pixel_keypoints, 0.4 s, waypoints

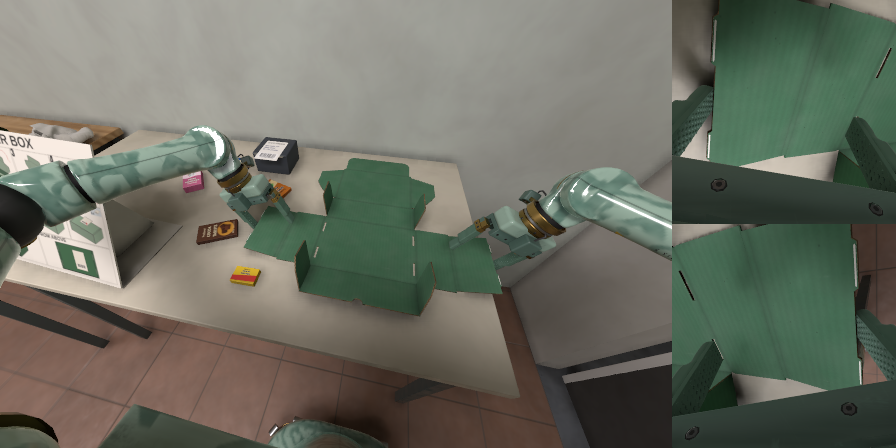R 317 68 506, -40 55 73, 89 41 18, 110. L -167 -8 576, 39 67 63, 90 -12 -43, 110. Base. Head 12 48. Camera 466, 0 -67 -74

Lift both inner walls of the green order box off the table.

R709493461630516448651543460 L395428477446474461426489448 B500500500
